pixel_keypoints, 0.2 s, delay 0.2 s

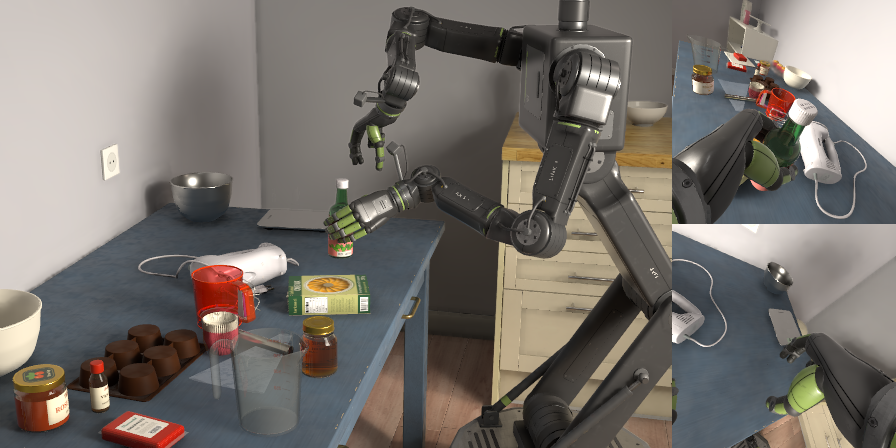R 75 -145 2174, 2 95 30, -58 -23 78, 64, tips 15 7 124, 24 86 126, 6 87 125, -10 40 66, -22 39 60. L -5 -5 2053, -77 38 51, 46 -22 86, 33, tips 14 -19 124, 19 -64 125, 3 -70 125, -13 -74 122, -28 -71 109. Camera 753, -1 -96 -29

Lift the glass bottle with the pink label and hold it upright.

R532341485544424483522412487t500500500i500500500m500500500r500500500l500500500 L555475528525499533514503542t501459485i500522492m502513496r501506499l503504499
